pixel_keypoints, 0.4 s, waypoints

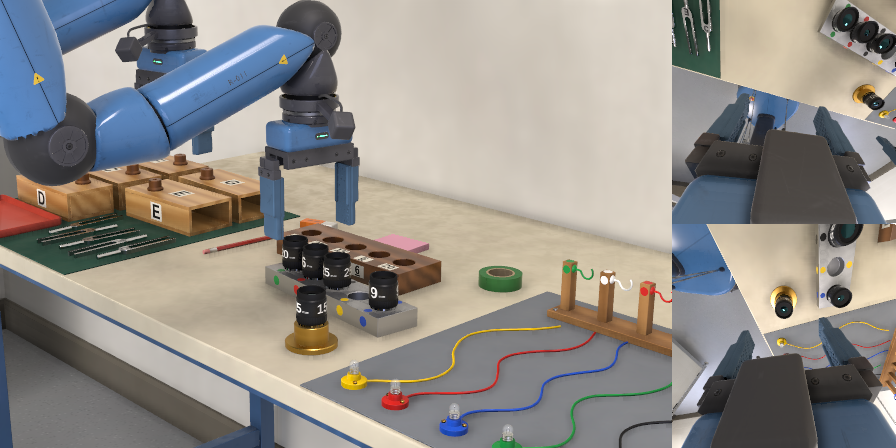R -31 -4 1345, 0 96 28, 81 -17 57, 94. L -217 -115 1516, 0 96 28, 76 18 -63, 94. Camera 533, 0 -96 -28

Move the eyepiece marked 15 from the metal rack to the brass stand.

done
